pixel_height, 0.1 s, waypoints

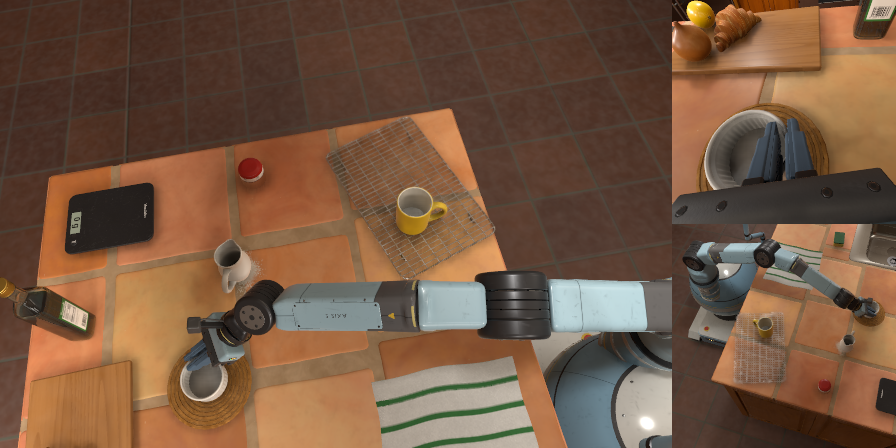R -357 1028 203, -73 60 -32, -41 0 91, 11. Camera 1090, -5 89 44, 100 6 0

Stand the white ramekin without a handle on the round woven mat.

R195361054500500500491
